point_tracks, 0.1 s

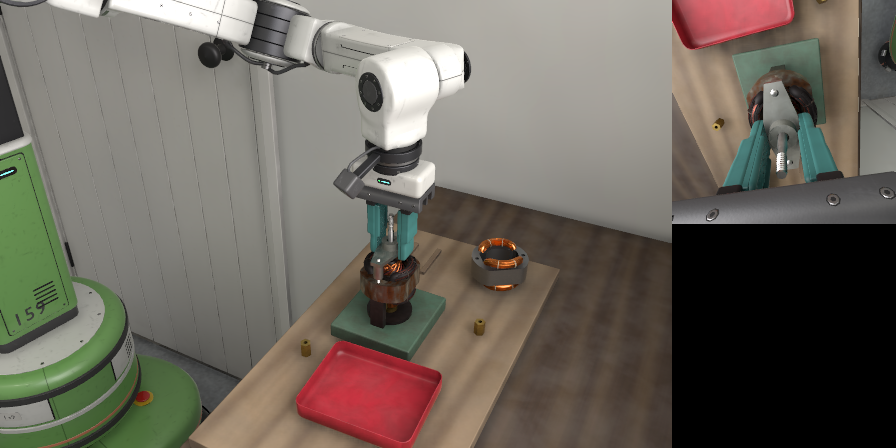R 75 26 926, 3 84 54, -87 -25 43, 30. Camera 677, -3 -84 -54
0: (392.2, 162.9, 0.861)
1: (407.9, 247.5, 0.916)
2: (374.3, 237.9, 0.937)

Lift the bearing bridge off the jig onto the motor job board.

0: (392.0, 161.3, 0.859)
1: (397.5, 243.3, 0.920)
2: (383.9, 239.4, 0.928)
